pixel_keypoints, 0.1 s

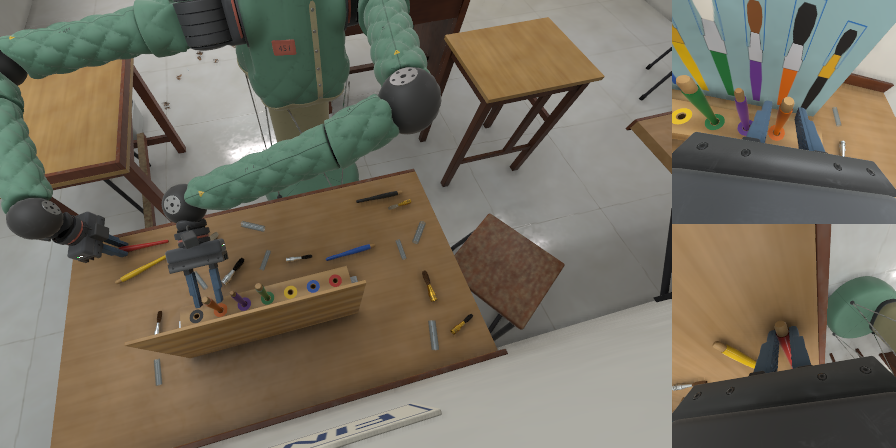R -577 67 857, 27 38 89, -24 -87 44, 16. L -274 161 683, 22 97 4, -97 23 -11, 33. Base. Camera 807, 0 -45 -89

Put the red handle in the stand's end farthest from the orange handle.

R242513500286541504287531496 L359529500360615500385606500 B500500500
